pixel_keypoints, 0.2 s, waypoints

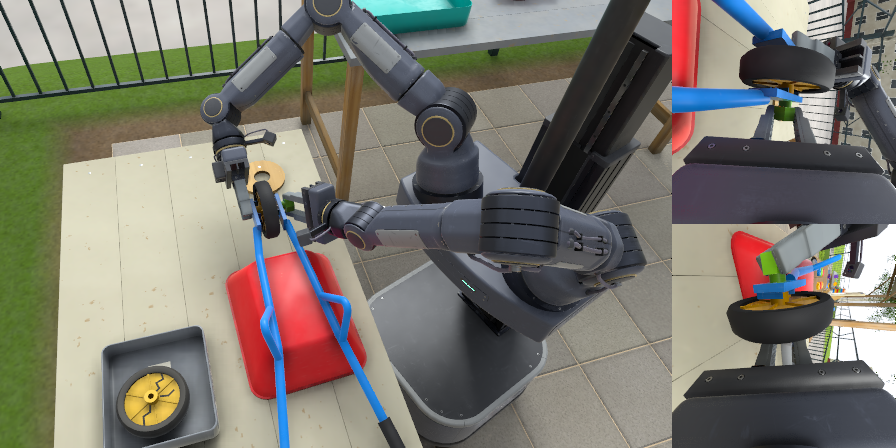R -183 -25 1056, 27 94 -19, 20 -25 -95, 21. L -94 -41 1077, -68 -20 70, -12 -92 -38, 26. Base. Camera 1652, 6 -63 -78

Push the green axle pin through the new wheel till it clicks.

R395399498409483498410475498 L495484501452446496458491504 B500500500
